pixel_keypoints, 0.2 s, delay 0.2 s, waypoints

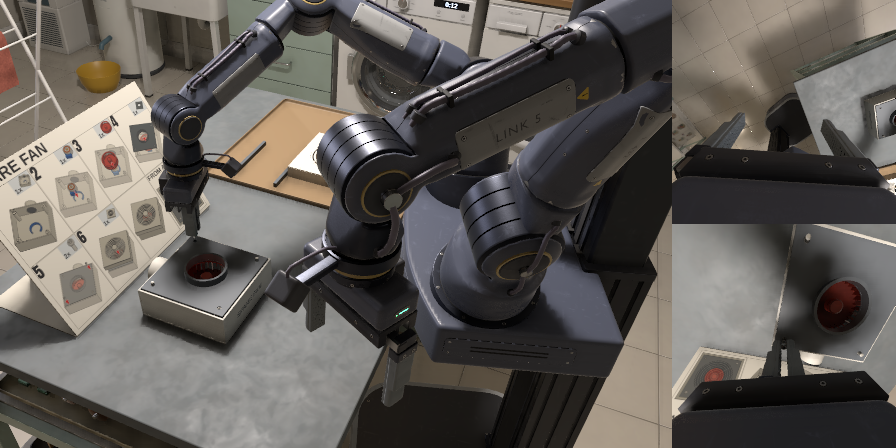R -266 5 1132, -4 79 61, -10 61 -79, 8. L 16 132 620, -4 79 61, -64 -49 59, 110. Base. Camera 805, 4 -79 -61

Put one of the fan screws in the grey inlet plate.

R351429506359504503356513508 L521559501476635501559752500 B500500500
